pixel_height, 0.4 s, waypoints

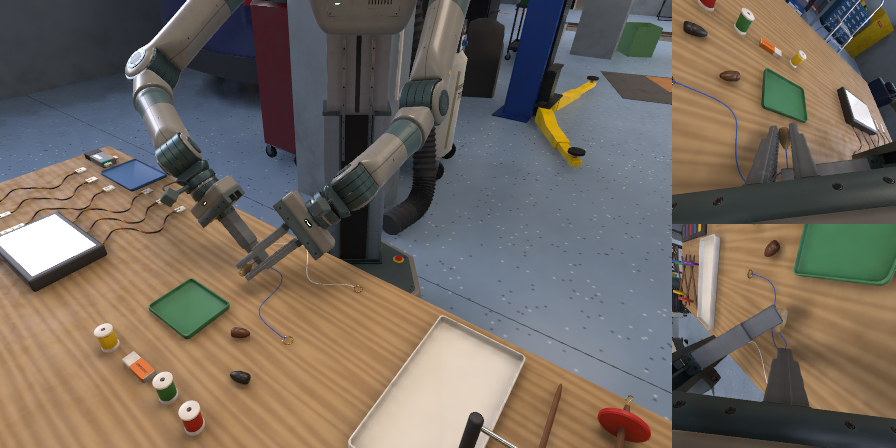R -157 544 663, 61 71 -36, -61 71 36, 0. L -170 526 605, -79 56 -25, -61 -71 36, 17. Camera 575, 0 57 82, 100 0 0

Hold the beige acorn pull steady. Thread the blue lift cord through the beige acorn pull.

R258256033 L247267048500500500483
